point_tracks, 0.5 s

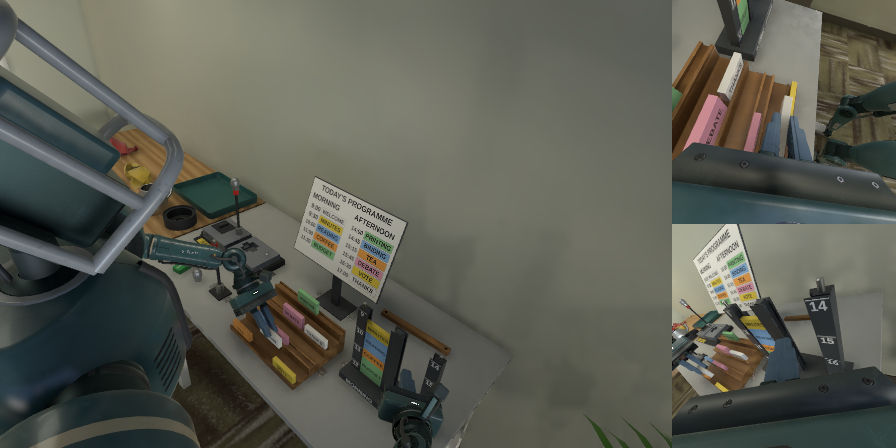R 146 320 821, 9 -27 96, 95 31 -1, 0. L -173 280 1027, 46 89 -2, -69 34 -63, 11. Base. Camera 897, 6 -84 -54
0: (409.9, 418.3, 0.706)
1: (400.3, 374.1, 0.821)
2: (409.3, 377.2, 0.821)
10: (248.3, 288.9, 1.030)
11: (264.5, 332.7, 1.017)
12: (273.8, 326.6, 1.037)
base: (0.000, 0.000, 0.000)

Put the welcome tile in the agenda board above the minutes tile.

0: (410.0, 418.4, 0.706)
1: (400.1, 374.1, 0.821)
2: (409.6, 377.3, 0.821)
10: (279.8, 267.6, 0.972)
11: (298.9, 312.7, 0.962)
12: (305.0, 308.8, 0.975)
